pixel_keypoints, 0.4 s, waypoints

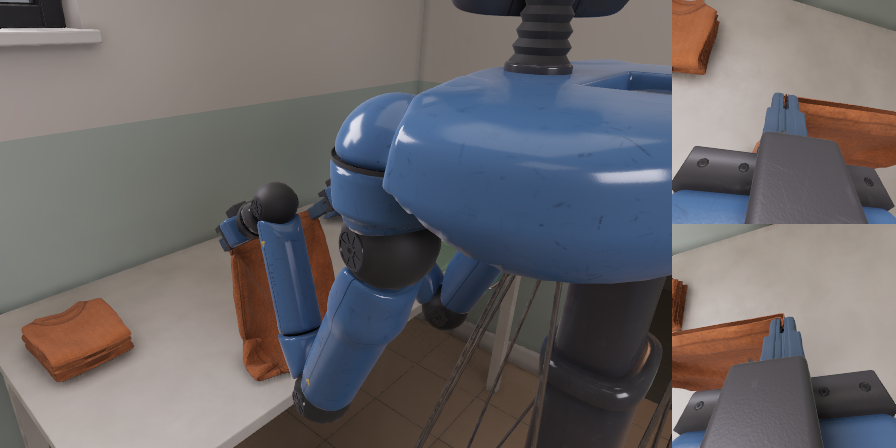R -49 -28 1163, -66 37 66, 64 -20 75, 3. L -218 37 997, -52 32 79, 71 -35 61, 3. Base. Camera 1484, 2 -92 -40

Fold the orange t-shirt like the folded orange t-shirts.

R502453516470490517475487512 L407502520390534515383539518 B500500500
